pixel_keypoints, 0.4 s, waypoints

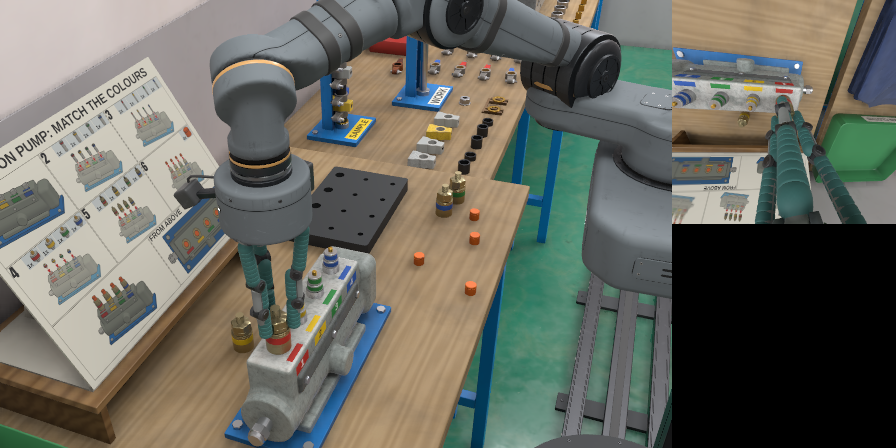R -71 110 868, 3 83 56, 45 49 -75, 26. Base. Camera 1512, -3 -83 -56

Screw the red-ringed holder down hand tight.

R432513500431616505450657495
